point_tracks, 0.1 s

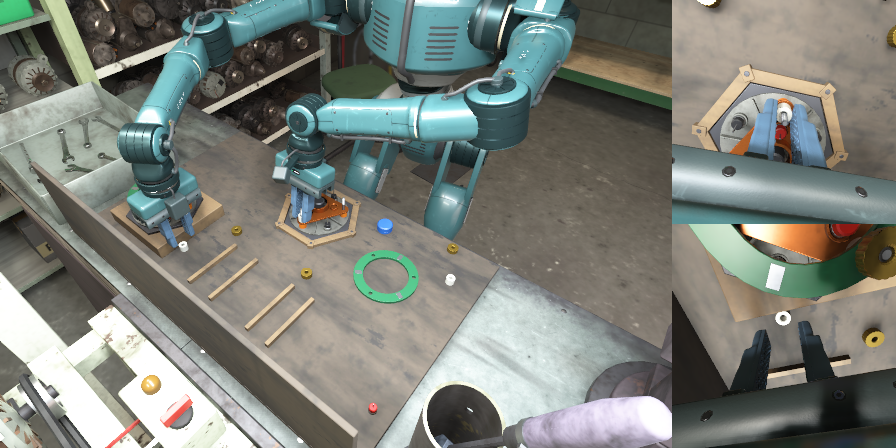R -297 20 809, 0 70 72, 63 -56 54, 29. L -69 -21 850, -10 78 61, -78 -45 44, 15. Base. Camera 650, 0 -70 -71
0: (160.5, 185.6, 0.723)
1: (168.3, 240.7, 0.796)
2: (189.5, 226.2, 0.822)
10: (304.3, 160.1, 0.777)
11: (294.5, 208.7, 0.858)
12: (307.2, 216.3, 0.843)
base: (0.000, 0.000, 0.000)

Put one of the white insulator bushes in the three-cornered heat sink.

0: (161.5, 187.7, 0.727)
1: (169.2, 242.3, 0.800)
2: (190.3, 227.8, 0.826)
10: (304.3, 160.6, 0.777)
11: (292.7, 208.0, 0.861)
12: (309.1, 217.7, 0.841)
